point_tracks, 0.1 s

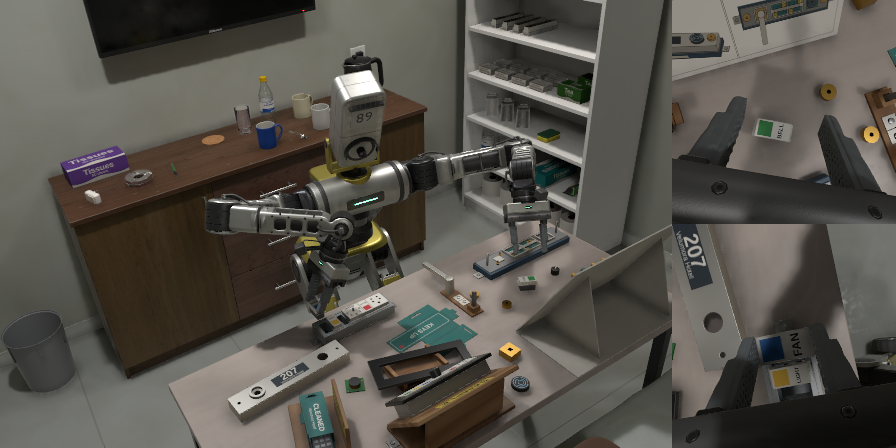R -49 193 1561, -31 91 29, -51 -42 75, 44. L 505 65 1648, 7 99 -8, -100 8 4, 62. Base. Camera 1084, -9 -85 -52
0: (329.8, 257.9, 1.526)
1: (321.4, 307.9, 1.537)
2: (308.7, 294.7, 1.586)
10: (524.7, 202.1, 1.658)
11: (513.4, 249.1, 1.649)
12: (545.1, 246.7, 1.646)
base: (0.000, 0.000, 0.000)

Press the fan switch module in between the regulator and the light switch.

0: (346.1, 254.7, 1.543)
1: (337.3, 303.4, 1.558)
2: (326.3, 292.6, 1.598)
10: (524.7, 202.0, 1.657)
11: (513.5, 249.0, 1.649)
12: (545.2, 246.5, 1.646)
